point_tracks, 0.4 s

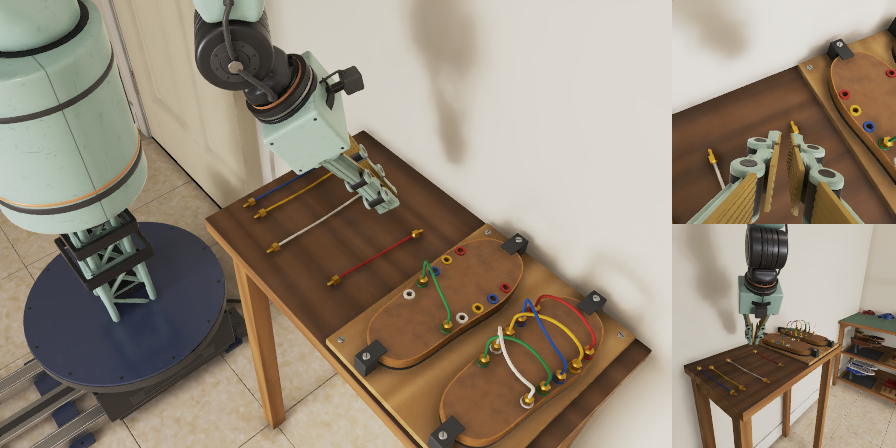R 67 -44 926, 54 48 70, 11 78 -62, 9. Base. Camera 760, 0 -66 -75
0: (337.4, 148.3, 0.842)
1: (379.0, 186.2, 0.935)
2: (382.1, 201.1, 0.917)
base: (0.000, 0.000, 0.000)

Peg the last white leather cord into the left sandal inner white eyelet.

0: (321.8, 157.6, 0.853)
1: (367.1, 176.4, 0.952)
2: (375.2, 190.4, 0.936)
